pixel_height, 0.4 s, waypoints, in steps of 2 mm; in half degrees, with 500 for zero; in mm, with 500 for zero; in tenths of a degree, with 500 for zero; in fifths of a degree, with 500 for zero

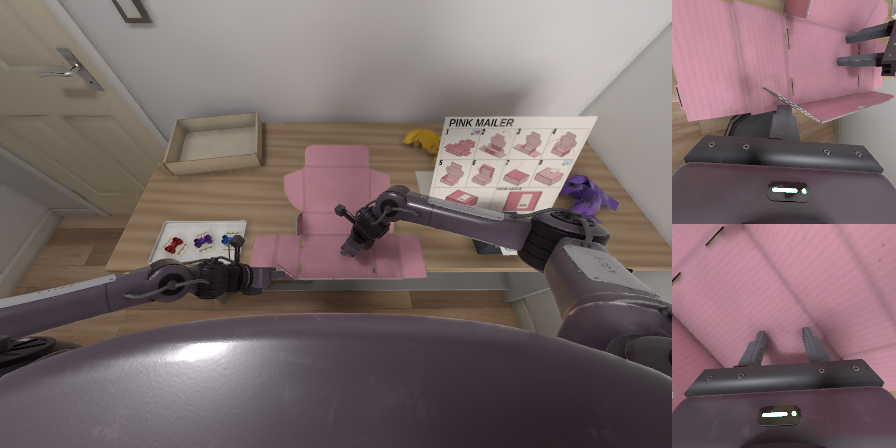R 44 691 320, -23 96 15, 55 0 84, 52. L -161 657 210, 50 81 31, 86 -47 -19, 0. Base. Head 0 60. Camera 1552, 0 87 50, 100 0 0

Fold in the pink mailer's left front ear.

R348246424500499500501 L298263451494503503501 B500500500
